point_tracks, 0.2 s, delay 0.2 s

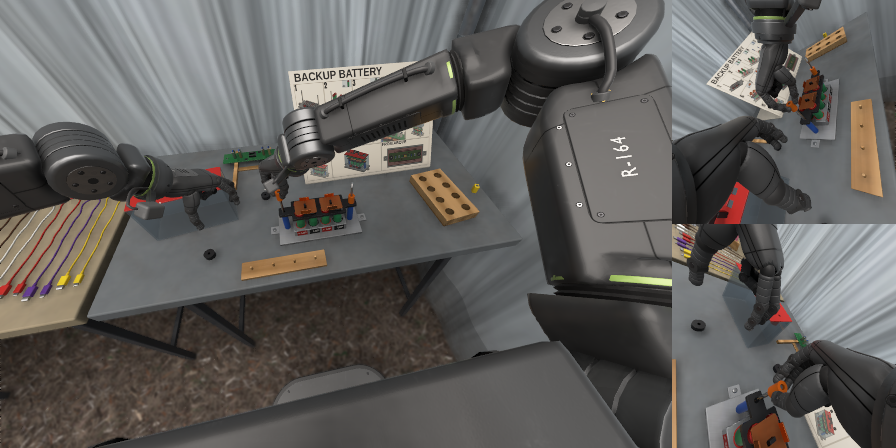R -128 -69 517, -4 58 81, -75 -56 36, 7, tips 11 29 103, 20 48 105, 4 49 105, -8 36 48, -18 35 43. L -235 -25 460, 0 61 79, -56 66 -50, 68, tips 12 1 104, 20 -80 106, 5 -80 105, -9 -34 55, -18 -33 50. Base. Camera 508, 0 -61 -80
0: (266.7, 146.1, 0.420)
1: (281.5, 195.1, 0.512)
2: (273.5, 188.9, 0.522)
3: (0.011, 0.029, 0.103)
4: (0.020, 0.048, 0.105)
5: (0.004, 0.049, 0.105)
6: (-0.008, 0.036, 0.048)
7: (-0.018, 0.035, 0.043)
10: (185.3, 160.6, 0.365)
11: (197.2, 225.2, 0.438)
12: (233.8, 196.9, 0.482)
13: (0.012, 0.001, 0.104)
14: (0.020, -0.080, 0.106)
15: (0.005, -0.080, 0.105)
16: (-0.009, -0.034, 0.055)
17: (-0.018, -0.033, 0.050)
base: (0.000, 0.000, 0.000)

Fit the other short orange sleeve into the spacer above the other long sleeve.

0: (271.5, 164.2, 0.452)
1: (283.6, 206.4, 0.546)
2: (278.0, 201.9, 0.553)
3: (0.011, 0.042, 0.098)
4: (0.018, 0.041, 0.102)
5: (0.004, 0.042, 0.102)
6: (-0.008, 0.035, 0.048)
10: (185.5, 160.5, 0.365)
11: (197.4, 225.0, 0.438)
12: (233.9, 196.9, 0.482)
14: (0.020, -0.079, 0.106)
17: (-0.018, -0.033, 0.049)
